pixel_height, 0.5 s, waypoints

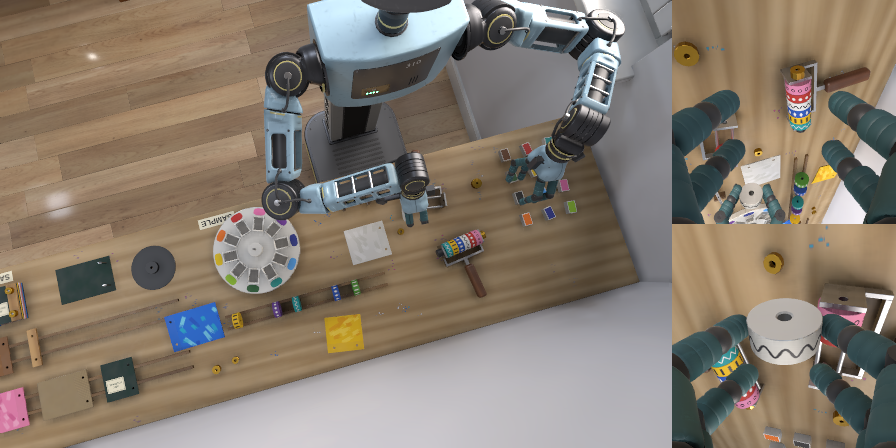R 215 1050 165, 20 95 -24, -14 27 95, 41, tips 19 -28 132, 19 29 131, -19 26 131, -19 -26 131. L 473 963 210, -16 91 -39, 26 -34 -90, 54, tips 19 35 131, 19 -35 131, -19 -35 131, -19 35 131. Base. Camera 1164, 0 99 12, 100 0 0

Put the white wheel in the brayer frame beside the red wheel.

R433196091501501499485t500502500i500497499m500500500r500500500 L522187201500500500501t500501500i500500500m500500500r500501500 B500500500
